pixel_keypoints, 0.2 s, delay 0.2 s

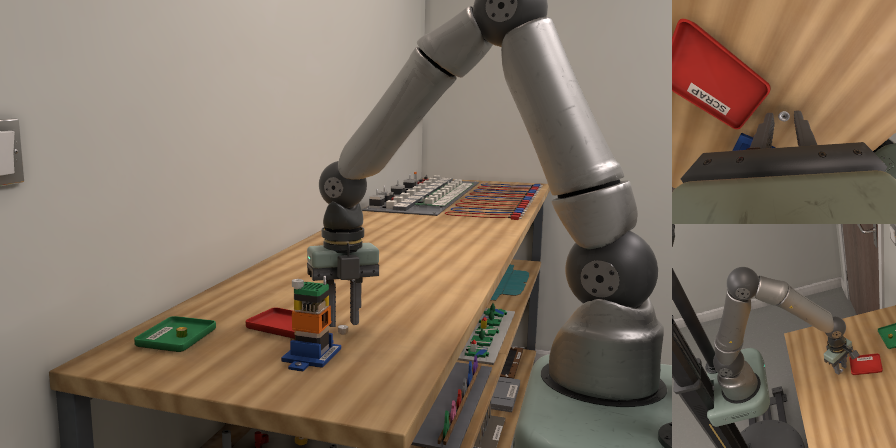R 12 156 1175, 0 98 20, 97 -5 24, 28. Camera 414, 0 -98 -20

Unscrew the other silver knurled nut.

R497464466484571480511576454
